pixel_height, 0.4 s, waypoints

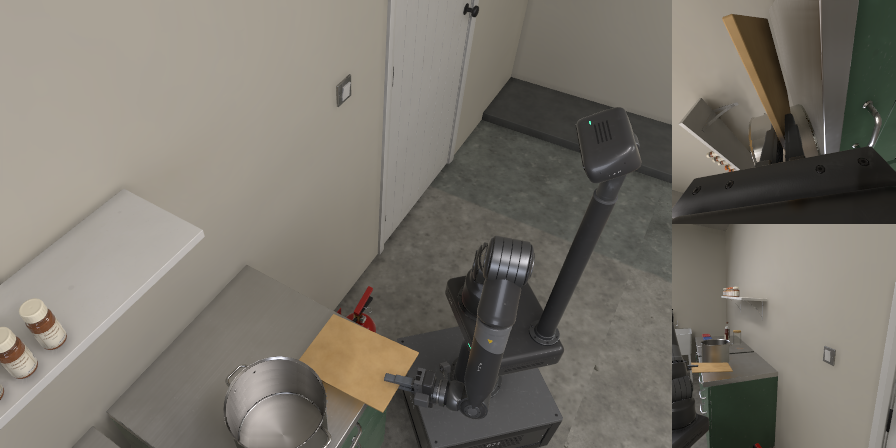R 102 1386 717, -94 10 33, 9 99 -6, 6. Camera 1453, -2 73 68, 100 3 0

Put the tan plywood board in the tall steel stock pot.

R391348219483506478494
